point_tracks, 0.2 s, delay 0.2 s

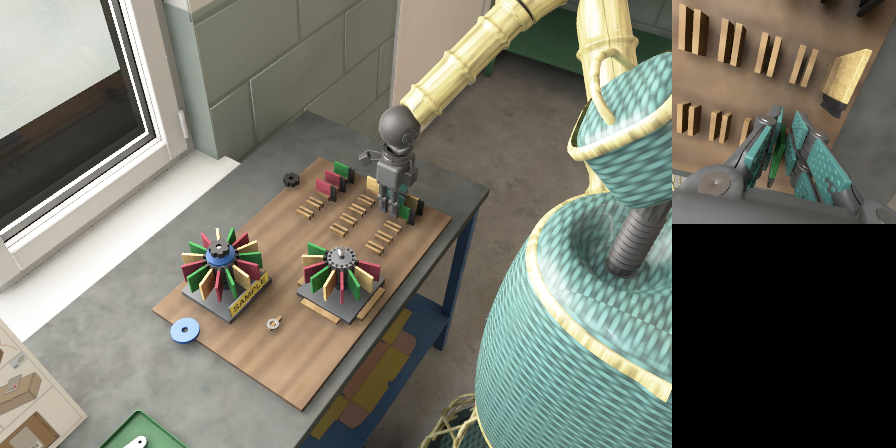R 132 -45 1416, 0 68 73, 57 -60 56, 15. Camera 1046, 0 -69 -73
0: (394.8, 165.5, 1.329)
1: (387.2, 208.2, 1.406)
2: (394.9, 199.6, 1.426)

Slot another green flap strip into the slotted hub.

0: (394.9, 165.5, 1.329)
1: (388.9, 206.3, 1.411)
2: (393.3, 201.4, 1.422)
